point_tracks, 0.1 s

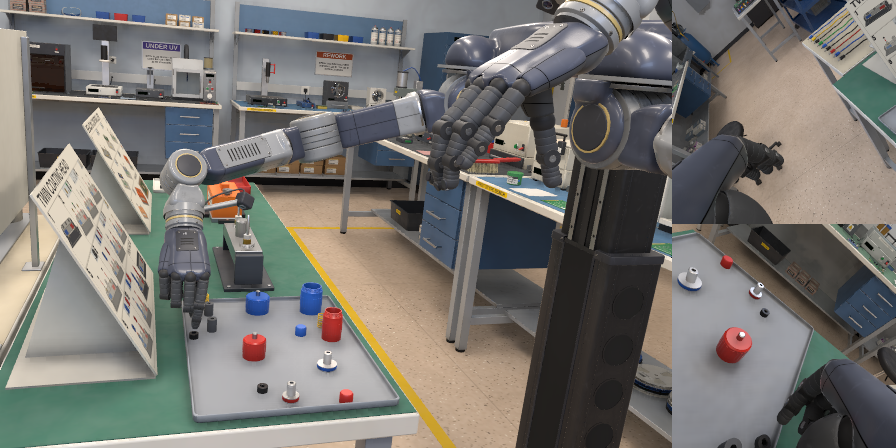R -226 146 974, -8 96 26, 28 27 -92, 13, tips 15 27 124, 15 66 125, 6 43 74, -10 40 66, -21 39 59. L 147 -46 558, -8 96 26, 96 0 28, 96, tips 15 12 123, 21 -106 124, 4 -106 125, -13 -107 122, -28 -104 102. Base. Camera 1314, 8 -96 -26
0: (195.3, 242.6, 0.943)
1: (193.0, 310.2, 0.989)
2: (194.4, 318.6, 0.959)
3: (0.015, 0.027, 0.124)
4: (0.015, 0.066, 0.125)
5: (0.006, 0.043, 0.074)
6: (-0.010, 0.040, 0.066)
7: (-0.021, 0.039, 0.059)
10: (516.1, 36.3, 0.527)
11: (550.3, 174.4, 0.574)
12: (438.2, 171.3, 0.542)
13: (0.015, 0.012, 0.123)
14: (0.021, -0.106, 0.124)
15: (0.004, -0.106, 0.125)
16: (-0.013, -0.107, 0.122)
17: (-0.028, -0.104, 0.102)
base: (0.000, 0.000, 0.000)

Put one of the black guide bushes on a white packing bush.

0: (194.7, 250.8, 0.948)
1: (192.6, 317.7, 0.994)
2: (194.0, 326.4, 0.963)
3: (0.015, 0.026, 0.124)
4: (0.015, 0.067, 0.125)
7: (-0.022, 0.039, 0.059)
10: (515.9, 36.2, 0.527)
11: (550.3, 174.3, 0.575)
12: (438.2, 171.2, 0.542)
